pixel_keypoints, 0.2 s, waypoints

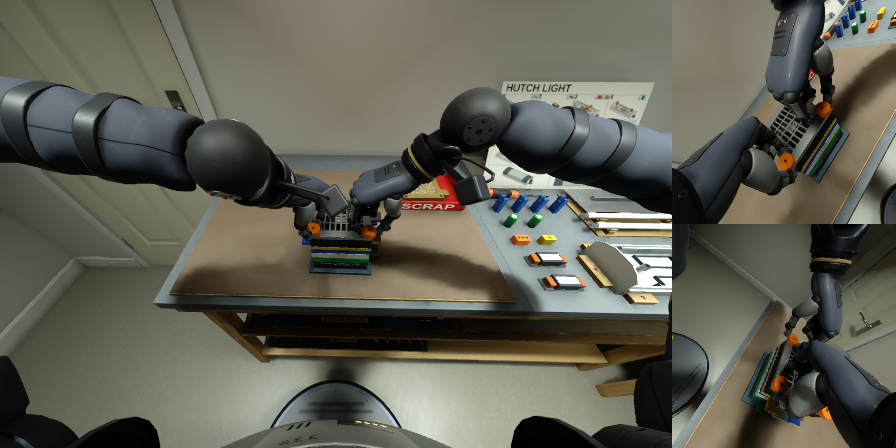R 62 10 415, 0 67 74, -99 -7 7, 10, tips 14 29 124, 16 64 125, 7 44 64, -10 41 57, -22 41 52. L -41 7 417, -1 67 74, -45 66 -60, 10, tips 15 -28 124, 15 -63 125, 6 -44 68, -10 -40 60, -21 -40 54. Base. Head 0 48. Camera 465, 0 -67 -74

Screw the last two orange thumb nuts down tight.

R542427494535513484529502508t502510498i501491498m500500499r499502499l500500500 L472424499472505520482503480t500495499i501505499m500500498r500499499l500500499 B500500500 E500500
